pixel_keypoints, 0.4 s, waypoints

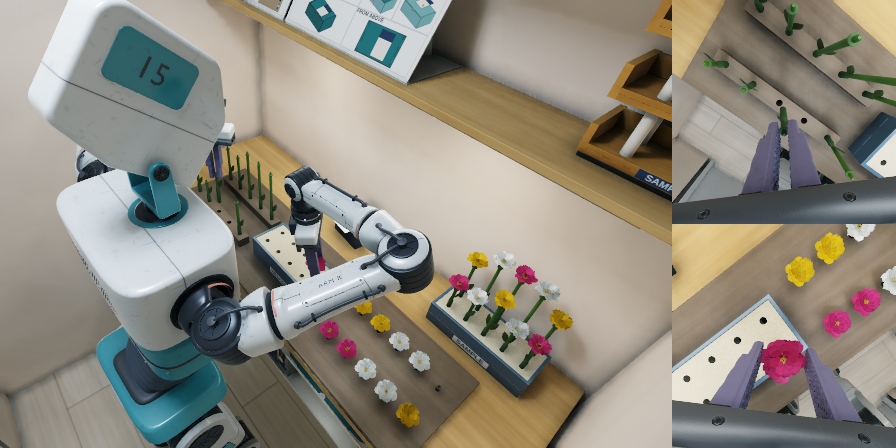R -49 105 1013, 8 73 67, -8 68 -73, 51. L -365 -154 1215, -9 72 68, 99 11 0, 11. Base. Camera 945, 9 -73 -68

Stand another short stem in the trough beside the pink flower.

R474504492481540496478575489 L397377468404430470397428470 B500500500
